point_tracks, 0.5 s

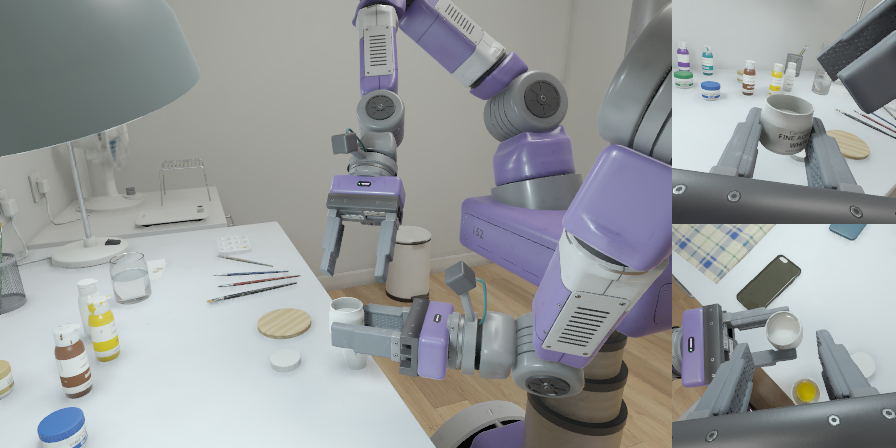R 24 56 557, -19 91 -36, -94 -7 32, 60. L 15 125 541, -95 -7 32, 33 -28 90, 41. Camera 1130, -3 -96 -29
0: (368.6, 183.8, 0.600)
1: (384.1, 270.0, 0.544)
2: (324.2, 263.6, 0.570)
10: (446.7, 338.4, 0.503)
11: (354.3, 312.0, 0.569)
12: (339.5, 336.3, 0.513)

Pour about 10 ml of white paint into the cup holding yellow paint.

0: (365.8, 201.9, 0.590)
1: (379.8, 291.5, 0.534)
2: (321.9, 284.4, 0.559)
10: (446.7, 338.4, 0.503)
11: (353.3, 313.7, 0.565)
12: (340.7, 334.1, 0.518)
